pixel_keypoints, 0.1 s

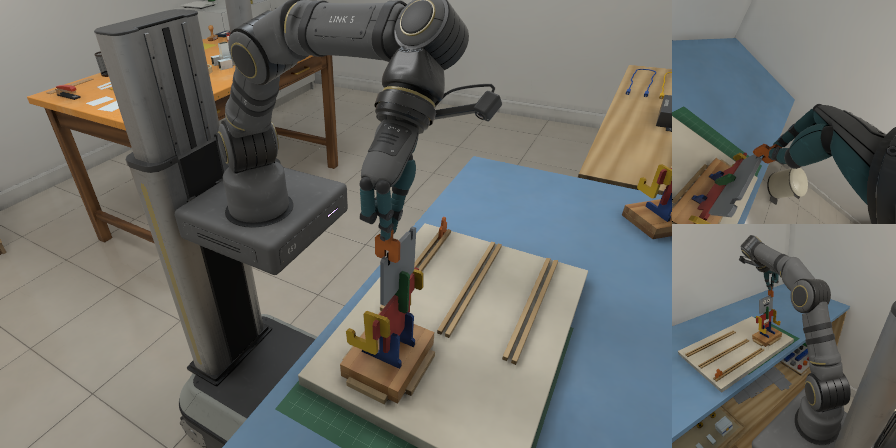R 56 6 533, 3 86 51, -59 43 -69, 0, tips 13 30 105, 14 43 105, 6 38 54. Base. Camera 586, -5 -82 -56

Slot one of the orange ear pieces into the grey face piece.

R552363509t502509497i501496498m500500500 B500500500
